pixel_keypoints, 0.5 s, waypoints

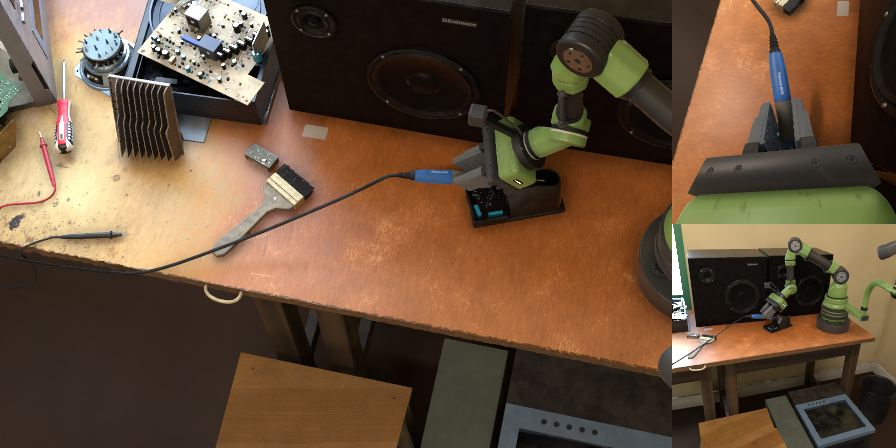R 198 -77 1640, -73 31 61, -2 -90 43, 22. Camera 1516, -10 -47 -88

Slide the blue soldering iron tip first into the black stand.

R707381501640437503640409500
